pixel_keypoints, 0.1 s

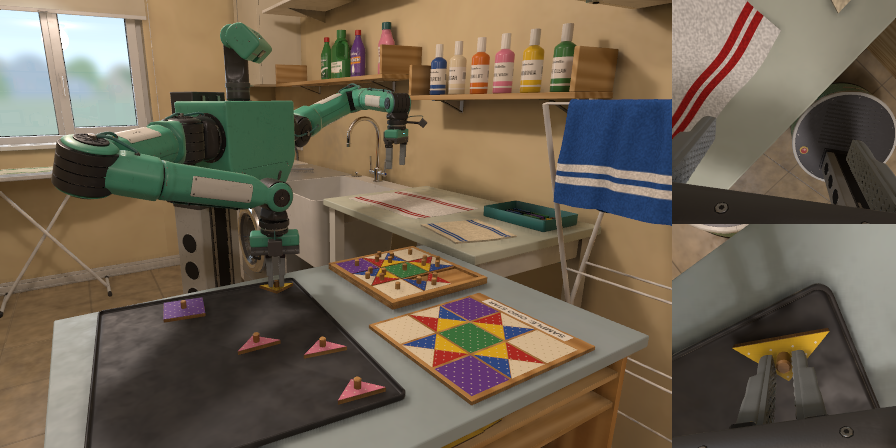R -142 135 1071, 0 96 27, 99 -4 14, 14. L 214 -216 1611, 1 96 26, -50 23 -84, 110. Base. Camera 439, -1 -96 -26

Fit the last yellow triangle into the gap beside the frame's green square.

R438511500435584501444583499 L559358500551412500565405500 B500500500
